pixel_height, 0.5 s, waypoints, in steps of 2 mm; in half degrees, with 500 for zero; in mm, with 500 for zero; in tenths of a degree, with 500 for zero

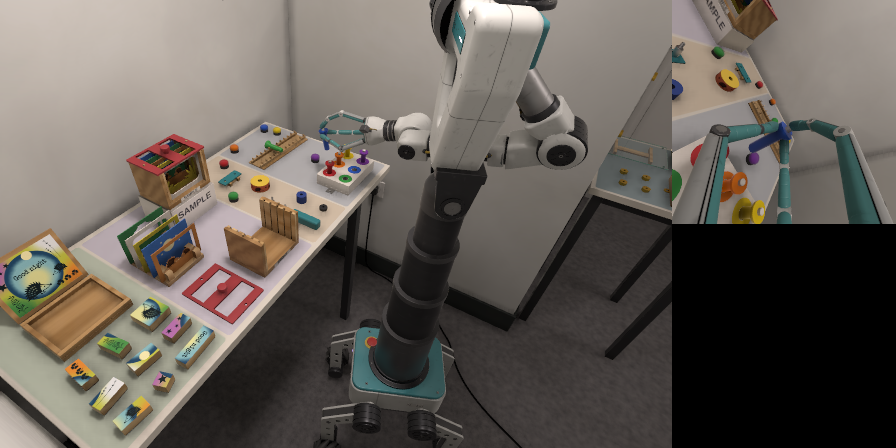R -10 628 1107, -88 27 39, 22 -49 84, 18, tips 0 -15 198, 13 8 199, -13 8 199. Base. Camera 1595, 3 68 74, 100 -4 0

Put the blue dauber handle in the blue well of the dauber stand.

R355142471509509521485t500518494i476486489m525487489 B500500500
